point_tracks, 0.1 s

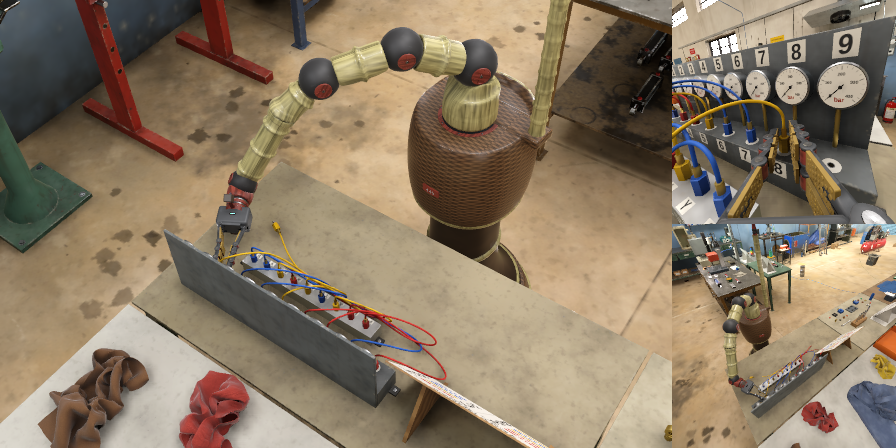R -306 110 2168, -13 83 -55, -99 -6 14, 17. Base. Camera 1792, -6 -65 -76
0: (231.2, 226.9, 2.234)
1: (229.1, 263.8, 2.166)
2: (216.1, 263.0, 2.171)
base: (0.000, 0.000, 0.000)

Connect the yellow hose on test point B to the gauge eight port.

0: (231.3, 226.9, 2.234)
1: (231.1, 264.0, 2.165)
2: (214.1, 262.8, 2.171)
